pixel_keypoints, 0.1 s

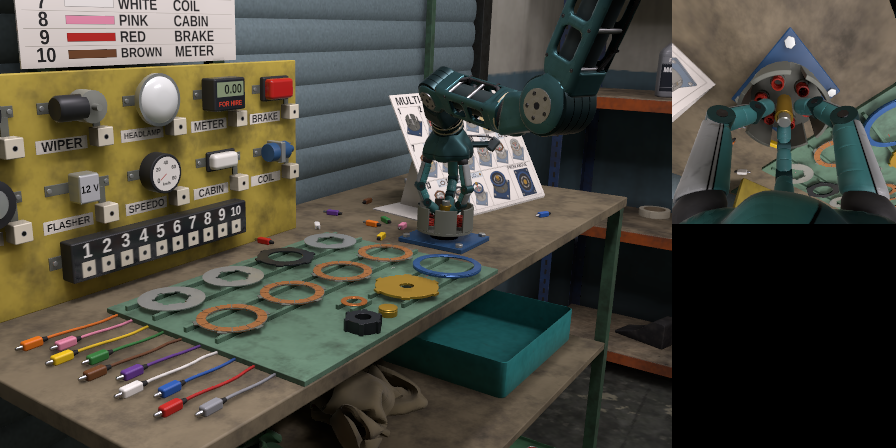R 216 -36 1448, 0 96 27, -38 25 -89, 28, tips 0 -22 152, 19 11 152, -19 11 152. Base. Camera 414, 1 -97 -26

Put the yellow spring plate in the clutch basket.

R610378499611464501605473498t500499500i501501500m499501500
